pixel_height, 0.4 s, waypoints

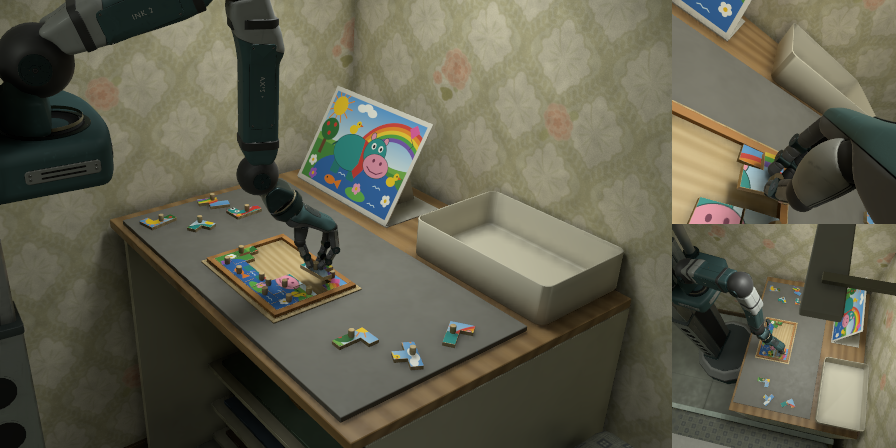R -26 777 1361, 0 100 0, 95 0 31, 4, tips 15 36 124, 21 55 126, 4 55 125. Camera 850, 1 45 89, 100 -2 0

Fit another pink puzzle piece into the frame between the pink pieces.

R310269056500500501496t501505498i500496498m500498499
